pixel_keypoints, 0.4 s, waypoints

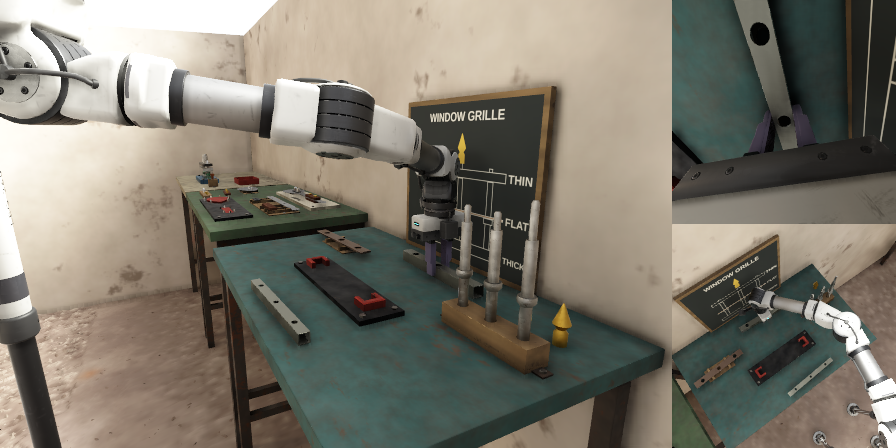R 225 97 884, 4 97 23, 93 -11 34, 25. Base. Camera 323, -2 -97 -23

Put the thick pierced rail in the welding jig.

R590468497585548502593547493 B500500500
